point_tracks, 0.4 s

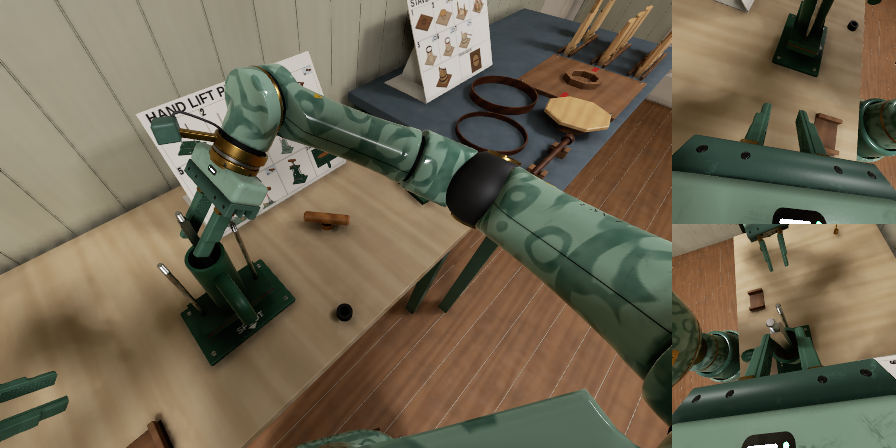R -195 21 417, -51 81 28, -67 -58 46, 32. L -393 233 407, 48 2 88, 74 53 -41, 36. Base. Head -12 52. Camera 583, 0 -62 -79
0: (232.0, 163.8, 0.384)
1: (204.9, 249.5, 0.405)
2: (187.9, 227.2, 0.429)
10: (-108.2, 449.8, 0.302)
11: (55.5, 409.0, 0.396)
12: (41.6, 377.6, 0.419)
base: (0.000, 0.000, 0.000)
head: (-0.211, 0.908)

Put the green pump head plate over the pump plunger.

0: (259.3, 117.2, 0.364)
1: (226.7, 208.4, 0.387)
2: (209.6, 186.5, 0.412)
10: (-108.3, 449.8, 0.302)
11: (55.4, 409.0, 0.396)
12: (41.5, 377.7, 0.419)
